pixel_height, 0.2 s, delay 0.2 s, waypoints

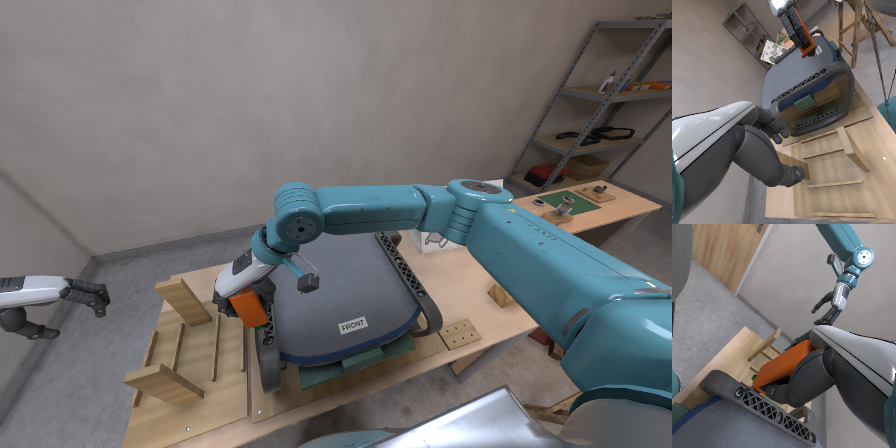R -156 390 211, -2 100 1, -97 -2 -22, 36, tips 14 22 124, 20 72 125, 4 74 125. L -474 402 190, 0 100 0, -76 0 -65, 50, tips 15 -14 124, 21 -79 125, 4 -79 125. Base. Head -17 41. Camera 788, 0 66 75, 100 0 0

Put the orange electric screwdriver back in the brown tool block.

R250305400500486500485t503530490i499482495m500490497 L075320386500500500501t500500500i500501500m500501500 B500500500 E495496
